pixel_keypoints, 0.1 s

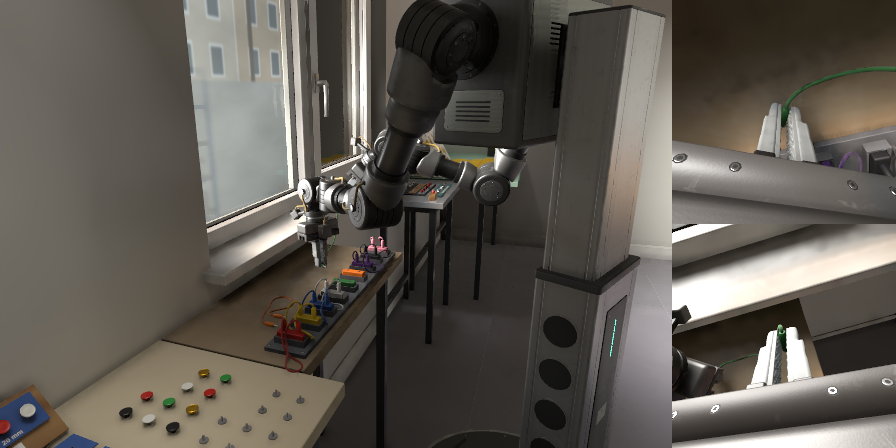R 30 -101 1438, -57 62 54, 47 -30 83, 8. L -43 108 1331, 7 97 21, 81 -18 56, 8. Base. Camera 1235, -2 -96 -27

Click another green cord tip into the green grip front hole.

R532411499508451502510449497 L484479479487538488482540492 B500500500
